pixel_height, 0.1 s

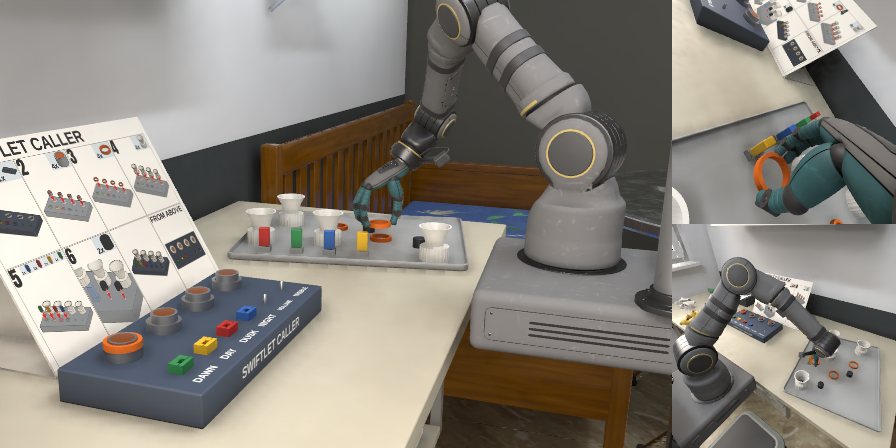R 86 327 1343, 0 100 0, -98 0 -20, 41, tips 12 12 104, 20 64 106, 5 66 105. Base. Camera 395, 0 24 97, 100 -1 0

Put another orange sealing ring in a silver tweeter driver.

R363198118500500500482t501513499i500494499m500494499 B500500500
